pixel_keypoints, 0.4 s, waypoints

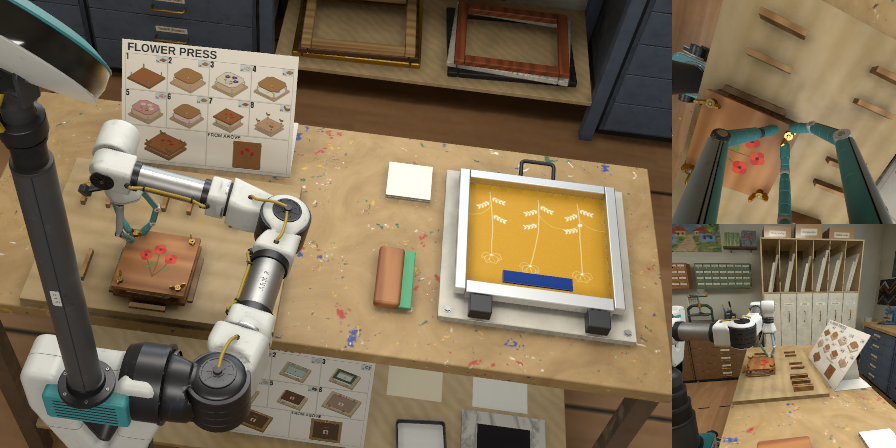R -451 20 2021, -6 62 79, 24 -76 61, 21, tips 0 -16 199, 15 7 200, -15 11 200. Base. Camera 1695, 6 -62 -78

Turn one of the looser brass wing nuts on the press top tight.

R295460501304524500298500501t500501500i494522500m509473492 B500500500
